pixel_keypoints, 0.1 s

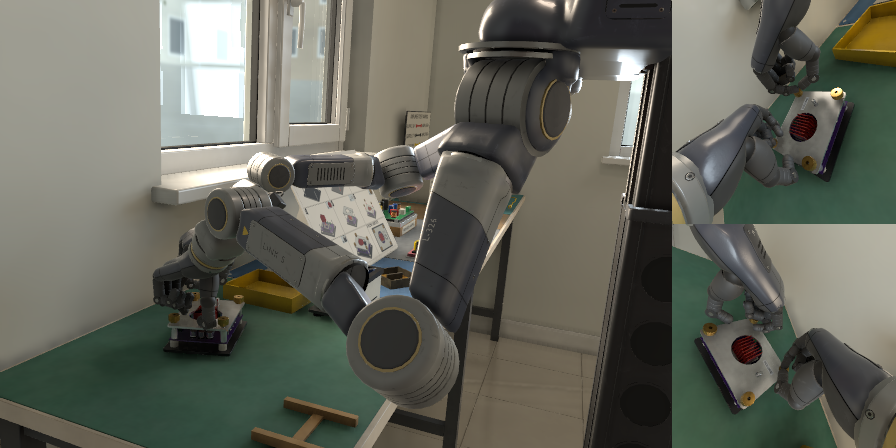R -229 114 962, -10 98 18, -88 -1 -48, 0, tips 18 37 107, 19 52 108, 7 43 74, -10 40 66, -21 39 59. L -224 150 867, -13 96 26, 72 27 -64, 19, tips 17 -21 107, 17 -68 108, 7 -44 74, -10 -40 66, -22 -39 59. Base. Camera 386, 5 -98 -21

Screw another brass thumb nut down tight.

R373497500374599499363601497t500502500i500499500m500500500r500501500l500500499 L357520498359636499345625493t500497500i500500500m500499500r500500500l500499500 B500500500
